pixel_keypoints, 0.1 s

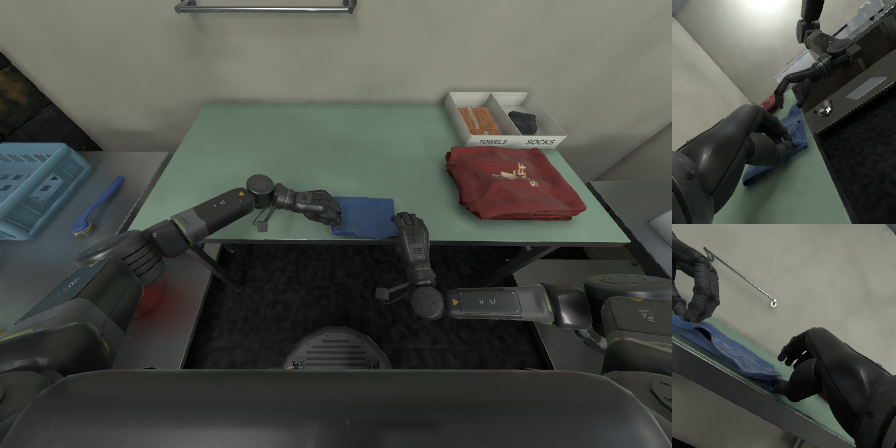R 170 8 641, -10 -40 91, -6 -91 -40, 28, tips 15 25 124, 21 69 125, 4 68 125, -13 69 122, -28 71 109. L -7 -3 660, 57 49 65, -82 26 52, 0, tips 16 -47 122, 20 -59 126, 4 -53 125, -13 -51 121, -27 -53 110. Base. Head 0 54. Camera 573, 0 -55 -83

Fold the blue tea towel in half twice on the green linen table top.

R579538488560520494561492489t500498500i500502500m500502500r500502500l500502500 Lt502479489i500517493m501506497r500499500l500499500 B500500500 E499500
